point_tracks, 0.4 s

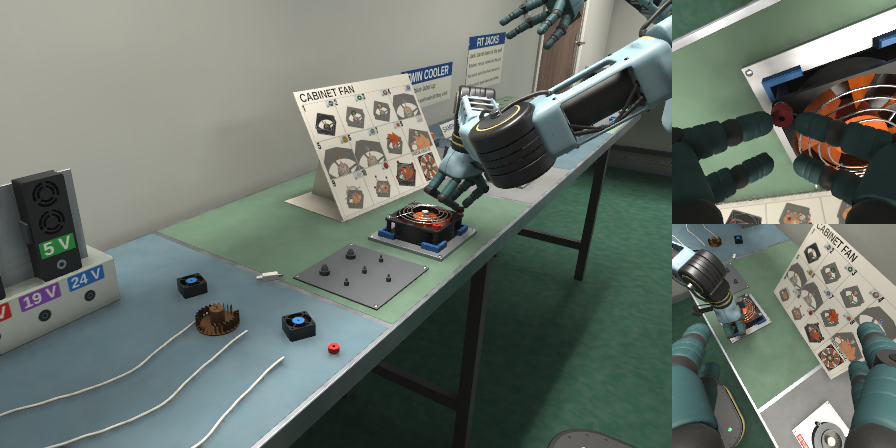R 411 -414 1165, -77 63 4, -32 -45 83, 112, tips 19 -66 131, 19 66 131, -19 66 131, -19 -66 131. L 243 -33 1122, -7 86 50, -85 21 -49, 13, tips 19 15 109, 19 -15 109, -19 -15 109, -19 15 109. Base. Camera 462, 0 -92 -39
0: (569.8, -5.3, 1.160)
1: (545.4, 35.8, 1.110)
2: (507.7, 26.4, 1.220)
3: (0.019, -0.066, 0.131)
4: (0.019, 0.066, 0.131)
5: (-0.019, 0.066, 0.131)
6: (-0.019, -0.066, 0.131)
10: (462.9, 153.6, 1.062)
11: (446.1, 208.8, 1.114)
12: (458.0, 205.7, 1.130)
13: (0.019, 0.015, 0.109)
14: (0.019, -0.015, 0.109)
15: (-0.019, -0.015, 0.109)
16: (-0.019, 0.015, 0.109)
base: (0.000, 0.000, 0.000)

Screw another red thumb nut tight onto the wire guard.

0: (569.9, -5.3, 1.160)
1: (545.4, 35.9, 1.110)
2: (507.8, 26.4, 1.220)
10: (463.0, 153.8, 1.062)
11: (446.6, 210.9, 1.104)
12: (452.8, 206.0, 1.130)
